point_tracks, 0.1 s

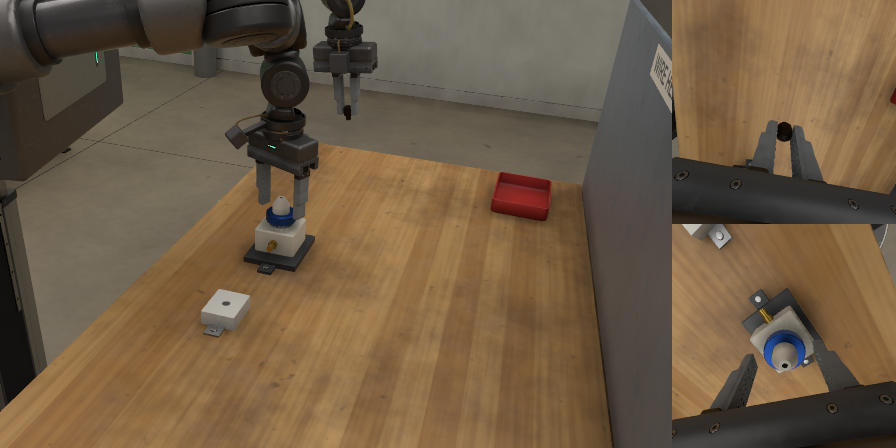R -89 -33 1084, -6 88 47, -78 -33 53, 66. L 23 -222 1262, 6 88 46, 95 10 -30, 17. Base. Camera 575, 6 -88 -47
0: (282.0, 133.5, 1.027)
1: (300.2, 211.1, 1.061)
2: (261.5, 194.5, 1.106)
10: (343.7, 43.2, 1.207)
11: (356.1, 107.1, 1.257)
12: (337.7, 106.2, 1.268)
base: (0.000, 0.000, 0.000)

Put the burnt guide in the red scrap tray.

0: (281.3, 108.1, 1.002)
1: (300.0, 188.4, 1.036)
2: (260.4, 172.4, 1.081)
10: (365.3, 55.6, 1.216)
11: (383.7, 117.2, 1.261)
12: (369.8, 117.2, 1.278)
